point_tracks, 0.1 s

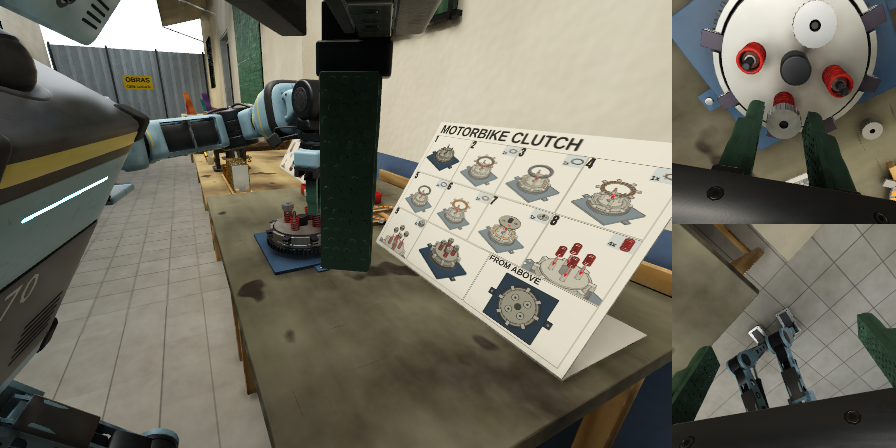R -4 28 76, -1 93 36, -14 36 -92, 110. L -41 -36 663, -2 93 36, 31 -34 89, 32. Base. Camera 307, 1 -93 -36
0: (304.1, -603.9, 0.032)
1: (346.5, 234.5, 0.136)
2: (118.3, 1039.8, 0.020)
10: (315.3, 147.4, 0.619)
11: (319.8, 202.2, 0.686)
12: (310.9, 209.4, 0.640)
base: (0.000, 0.000, 0.000)

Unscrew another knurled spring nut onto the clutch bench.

0: (301.6, -599.0, 0.032)
1: (345.7, 234.8, 0.136)
2: (113.3, 1041.5, 0.020)
10: (315.2, 147.4, 0.619)
11: (321.0, 202.4, 0.684)
12: (309.4, 209.2, 0.641)
